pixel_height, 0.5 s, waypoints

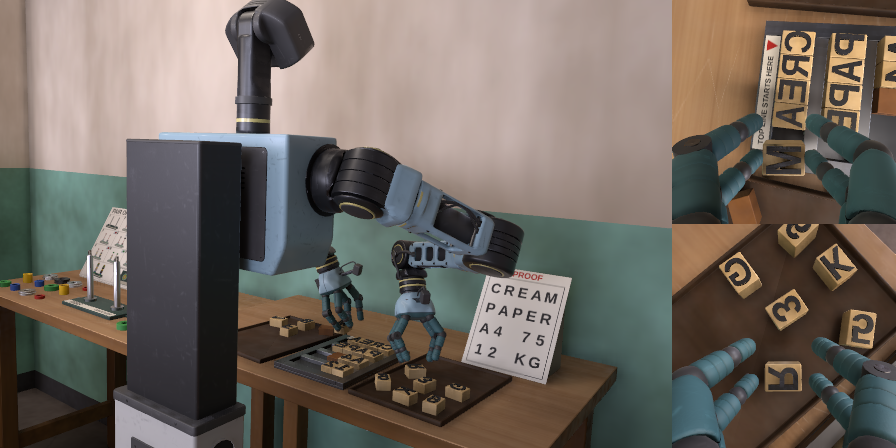R 192 428 1235, 7 91 -40, -98 0 -18, 47, tips 19 -32 131, 19 31 131, -19 31 131, -19 -32 131. L 46 414 1435, 39 91 -13, -51 10 -85, 36, tips 19 26 131, 19 -26 131, -19 -27 131, -19 26 131. Base. Camera 484, 0 12 99, 100 -4 0

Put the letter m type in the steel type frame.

R417354057500500500501t500500500i500500500m500500500r500500500 L349321068500513499500t500500500i500500500m500504499r500497499 B500500500
